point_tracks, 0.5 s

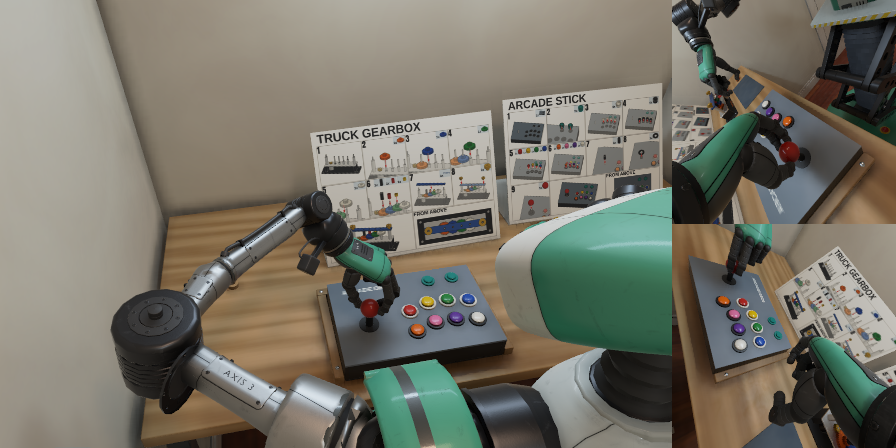R 357 98 920, 2 77 63, -78 -39 50, 29, tips 16 17 107, 16 77 107, 6 44 75, -10 40 66, -21 39 60. L 60 146 909, 2 78 63, -99 -8 13, 24, tips 14 -29 123, 24 -70 125, 5 -66 124, -10 -41 57, -21 -41 52. Base. Camera 789, -2 -78 -63
0: (544.6, 225.9, 0.844)
1: (541.4, 281.9, 0.908)
2: (515.7, 270.2, 0.932)
3: (0.016, 0.017, 0.107)
4: (0.016, 0.077, 0.107)
5: (0.006, 0.044, 0.075)
6: (-0.010, 0.040, 0.066)
7: (-0.021, 0.039, 0.060)
10: (369.1, 254.5, 0.834)
11: (355.9, 301.9, 0.912)
12: (379.9, 304.3, 0.906)
13: (0.014, -0.029, 0.123)
14: (0.024, -0.070, 0.125)
15: (0.005, -0.066, 0.124)
16: (-0.010, -0.041, 0.057)
17: (-0.021, -0.041, 0.052)
base: (0.000, 0.000, 0.000)

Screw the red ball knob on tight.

0: (544.6, 226.0, 0.844)
1: (541.3, 282.0, 0.907)
2: (515.7, 270.4, 0.931)
3: (0.015, 0.017, 0.107)
10: (372.1, 254.9, 0.832)
11: (366.8, 298.1, 0.918)
12: (373.5, 309.2, 0.897)
13: (0.018, -0.050, 0.116)
14: (0.021, -0.052, 0.120)
15: (0.005, -0.058, 0.121)
16: (-0.011, -0.042, 0.056)
17: (-0.021, -0.041, 0.051)
